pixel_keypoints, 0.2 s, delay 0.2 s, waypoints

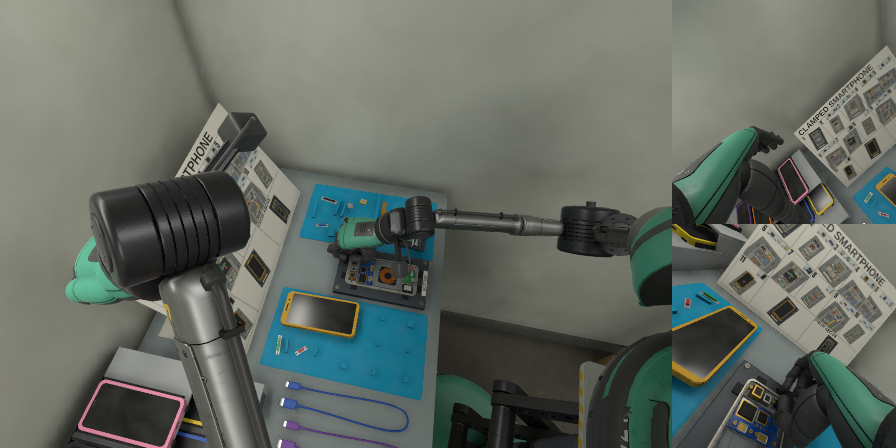R 29 80 841, -10 53 84, -97 -23 3, 0, tips 18 36 105, 18 59 108, 6 43 74, -10 40 66, -21 39 60. L -178 66 393, 1 55 83, 94 29 -20, 96, tips 15 12 123, 21 -106 124, 4 -106 125, -13 -107 122, -28 -104 102. Base. Camera 1617, -1 -55 -84

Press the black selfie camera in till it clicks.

R519519521517560518506556519t500499501i500500500m500500500r500500500l500500500 L273498500379618501288565500 B500500500
